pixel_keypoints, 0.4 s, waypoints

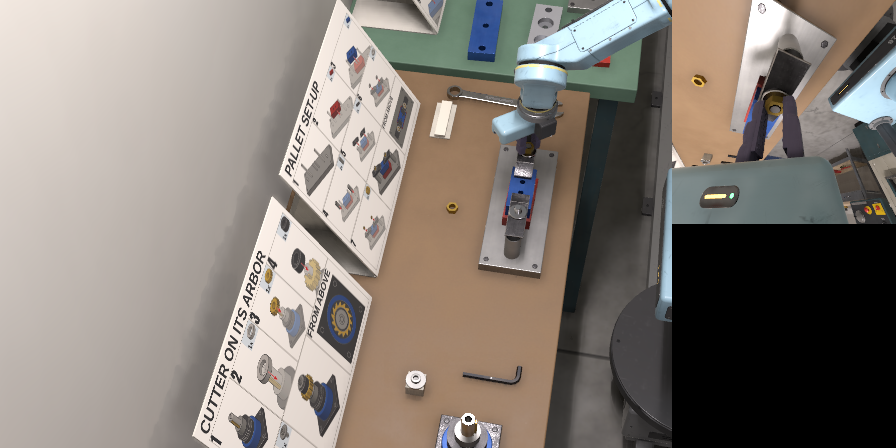R 355 -147 1938, 7 58 81, 91 -36 18, 18. Base. Camera 1617, -7 -58 -81

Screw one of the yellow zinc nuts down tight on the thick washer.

R701312499690380501701377498 B500500500
